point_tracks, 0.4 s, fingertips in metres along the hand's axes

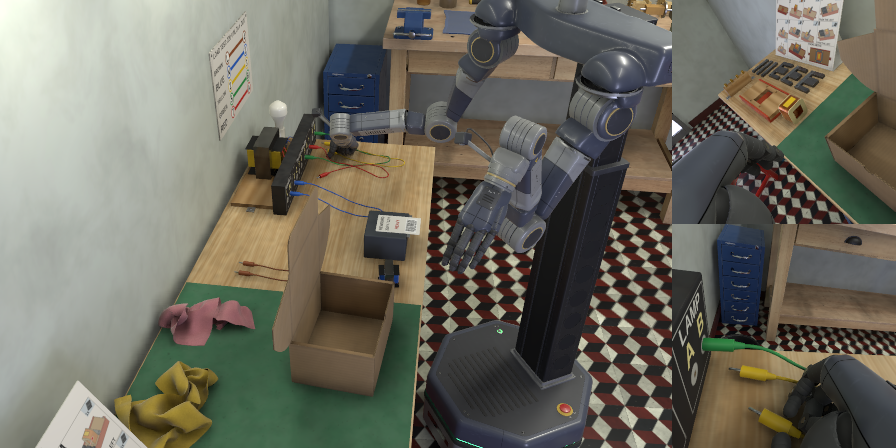R -8 -230 2237, -35 61 71, 54 -48 69, 6, tips 18 32 105, 18 62 107, 7 43 73, -10 40 65, -21 39 58. L 242 42 1302, -17 74 65, 50 -50 70, 96, tips 15 12 123, 21 -106 124, 4 -106 125, -13 -107 122, -28 -104 102. Base. Camera 1089, -1 -82 -57
0: (345.6, 128.7, 2.152)
1: (330.6, 155.9, 2.228)
2: (334.8, 152.6, 2.246)
3 thumb: (0.018, 0.032, 0.105)
4 index: (0.018, 0.062, 0.107)
5 middle: (0.007, 0.043, 0.073)
6 ring: (-0.010, 0.040, 0.065)
7 little: (-0.021, 0.039, 0.058)
10: (478.6, 197.6, 1.224)
11: (469.9, 229.3, 1.343)
12: (447.8, 260.6, 1.261)
13 thumb: (0.015, 0.012, 0.123)
14 index: (0.021, -0.106, 0.124)
15 middle: (0.004, -0.106, 0.125)
16 ring: (-0.013, -0.107, 0.122)
17 little: (-0.028, -0.104, 0.102)
base: (0.000, 0.000, 0.000)

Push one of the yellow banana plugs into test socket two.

0: (345.7, 127.1, 2.148)
1: (331.2, 154.1, 2.226)
2: (334.4, 151.6, 2.240)
3 thumb: (0.018, 0.036, 0.105)
4 index: (0.019, 0.057, 0.105)
5 middle: (0.007, 0.043, 0.069)
6 ring: (-0.010, 0.040, 0.061)
7 little: (-0.021, 0.040, 0.055)
10: (478.5, 197.4, 1.224)
11: (469.8, 229.2, 1.343)
12: (447.7, 260.4, 1.261)
